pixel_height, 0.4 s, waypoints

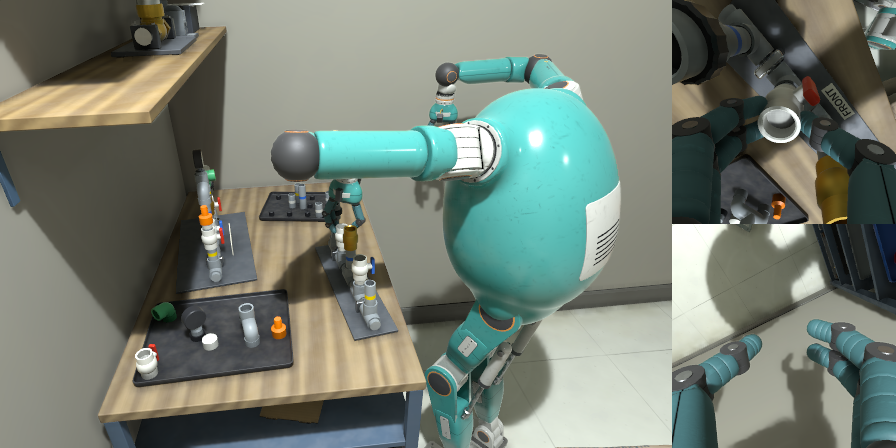R 338 542 1484, -1 100 0, -95 -1 30, 38, tips 0 -28 145, 12 27 147, -12 27 146. L 3 612 1063, -7 100 3, 87 8 -49, 23, tips 0 19 144, 12 -21 146, -12 -21 146. Base. Camera 745, -1 49 87, 100 3 0

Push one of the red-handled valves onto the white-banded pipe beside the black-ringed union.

R439145204500500500499t500500500i500500500m500500500 L343232121499500498485t500478489i500519493m500519493 B500500500
